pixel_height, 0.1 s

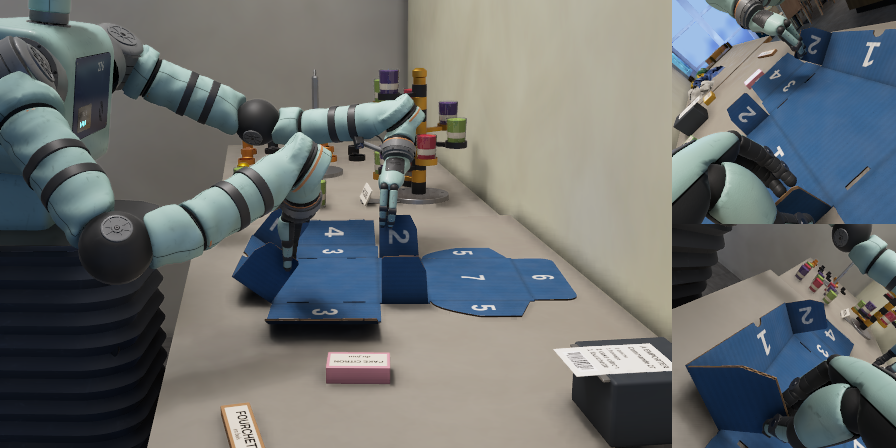R -80 396 1319, -11 99 1, 4 0 100, 0, tips 14 36 104, 19 45 105, 8 46 105. L 84 390 1571, -11 99 0, 4 0 100, 26, tips 13 -20 105, 18 -58 105, 4 -58 105. Base. Camera 464, 0 25 97, 100 2 0

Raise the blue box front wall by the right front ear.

R289266062500500500500t504533479i497478487m497488494 L385218073500500500499t500497500i500502500m500502500 B500500500
